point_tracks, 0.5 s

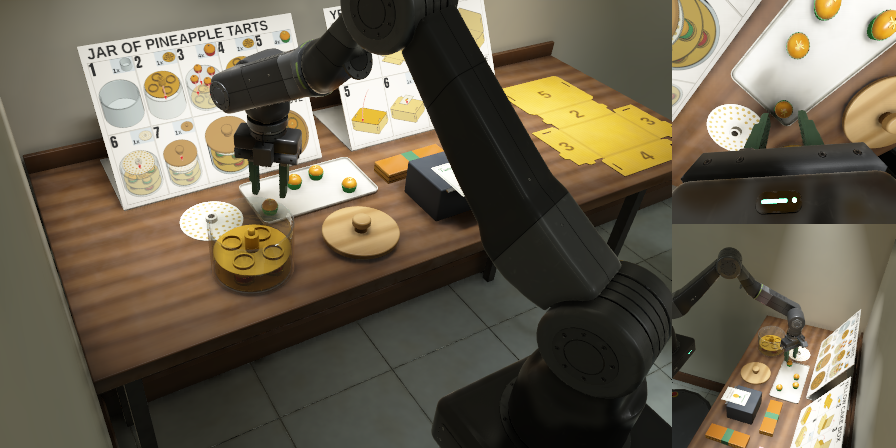R -122 -65 1158, -4 78 63, 99 13 -10, 40. Base. Camera 739, 4 -78 -63
0: (266.9, 130.8, 1.083)
1: (252.7, 185.4, 1.161)
2: (284.6, 189.5, 1.155)
base: (0.000, 0.000, 0.000)

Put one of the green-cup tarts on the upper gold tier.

0: (267.1, 145.7, 1.104)
1: (253.3, 198.7, 1.181)
2: (284.6, 202.7, 1.175)
